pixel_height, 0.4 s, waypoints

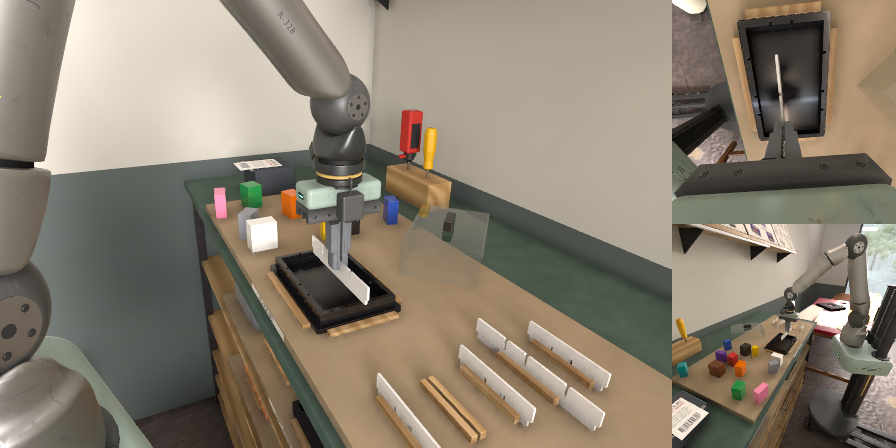R 7 303 584, 0 100 0, 90 0 44, 2. Base. Camera 401, 1 39 92, 100 -1 0

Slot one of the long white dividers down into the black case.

R320253086500500500498 B500500500
